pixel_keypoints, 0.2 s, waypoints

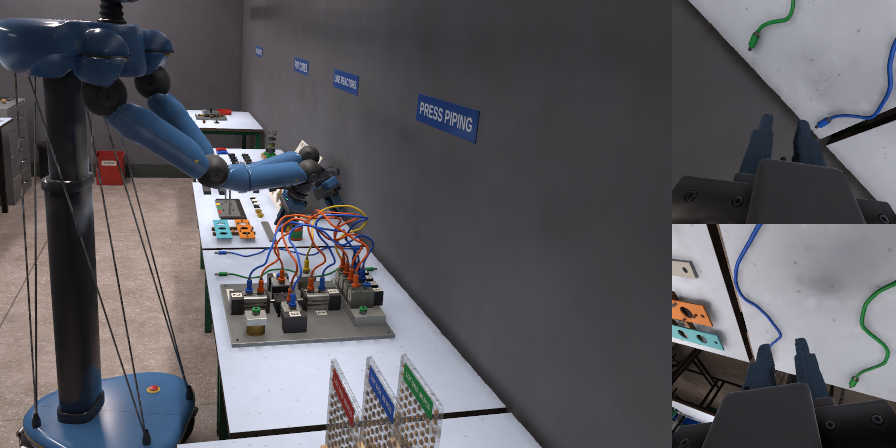R -185 5 2114, -44 77 46, 34 62 -70, 24. L 14 -37 2192, 48 87 10, -57 23 79, 24. Base. Camera 1559, 7 -95 -29

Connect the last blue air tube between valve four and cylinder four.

R448466518429503512432515511 L490435508504481511511477510 B500500500
